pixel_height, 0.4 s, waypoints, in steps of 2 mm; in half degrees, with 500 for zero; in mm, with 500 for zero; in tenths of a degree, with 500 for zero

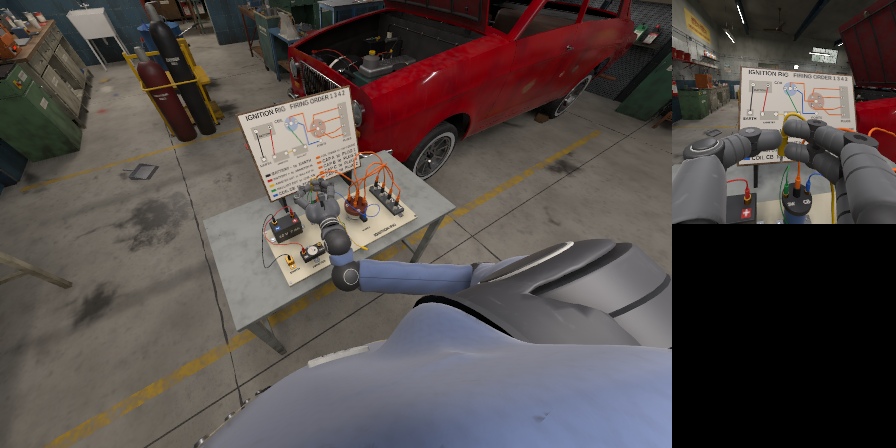R -90 542 597, -35 1 94, 94 0 35, 1, tips 0 -14 159, 15 8 160, -15 11 161. Base. Camera 1723, 0 79 61, 100 0 0

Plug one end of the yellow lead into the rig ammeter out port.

R311182592500501500499t500517489i500487492m500485491 B500500500
